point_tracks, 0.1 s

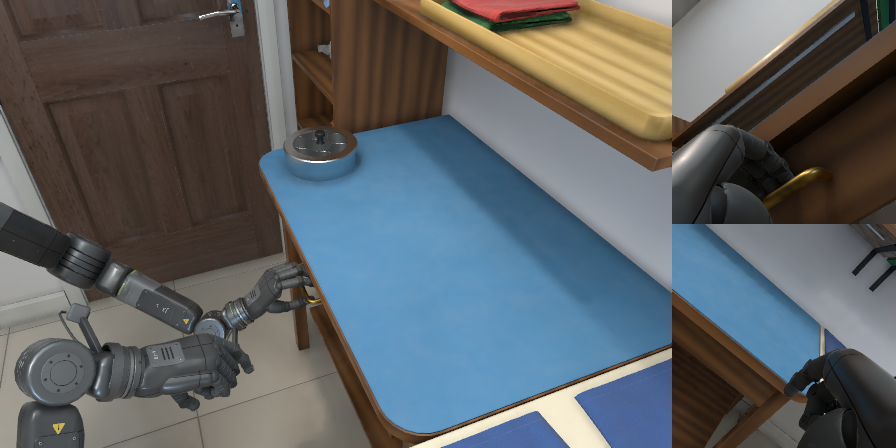R -161 222 731, 33 65 68, 84 -54 11, 49, tips 15 3 124, 15 91 125, 6 44 74, -10 41 66, -21 39 60. L -54 142 1123, 93 -1 38, -21 82 53, 30, tips 15 -24 124, 21 -70 125, 4 -70 125, -13 -70 121, -28 -72 109. Base. Camera 1470, -3 -79 -61
0: (171.9, 340.1, 0.649)
1: (197.2, 397.9, 0.727)
2: (240.0, 369.4, 0.735)
3: (0.015, 0.003, 0.124)
4: (0.015, 0.091, 0.125)
5: (0.006, 0.044, 0.074)
6: (-0.010, 0.041, 0.066)
7: (-0.021, 0.039, 0.060)
10: (254.1, 293.7, 1.077)
11: (307.6, 298.8, 1.136)
12: (311.9, 281.0, 1.110)
13: (0.015, -0.024, 0.124)
14: (0.021, -0.070, 0.125)
15: (0.004, -0.070, 0.125)
16: (-0.013, -0.070, 0.121)
17: (-0.028, -0.072, 0.109)
base: (0.000, 0.000, 0.000)

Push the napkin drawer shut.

0: (171.9, 340.3, 0.649)
1: (197.5, 397.9, 0.727)
2: (240.0, 369.6, 0.735)
3: (0.015, 0.004, 0.124)
7: (-0.021, 0.039, 0.059)
10: (253.0, 293.9, 1.077)
11: (306.6, 299.0, 1.136)
12: (310.8, 281.2, 1.109)
13: (0.015, -0.025, 0.124)
